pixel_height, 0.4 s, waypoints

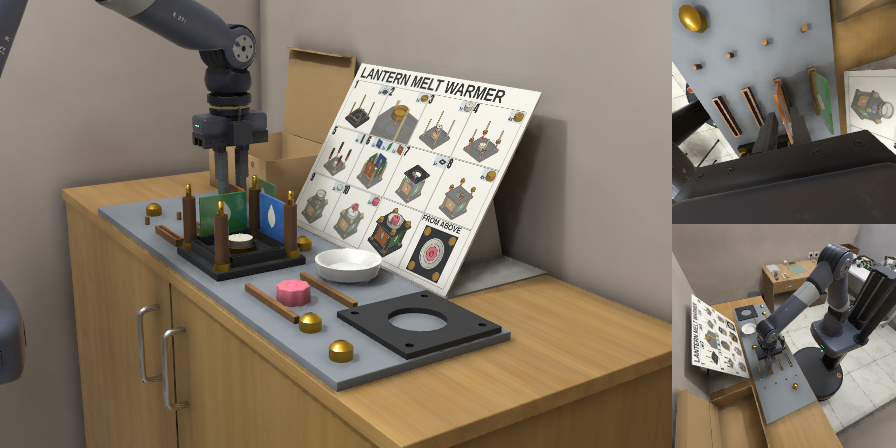R -164 334 1313, 1 100 0, 84 -1 55, 20. Base. Camera 414, 0 29 96, 100 -1 0

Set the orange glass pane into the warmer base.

R232188078500500500480 B500500500
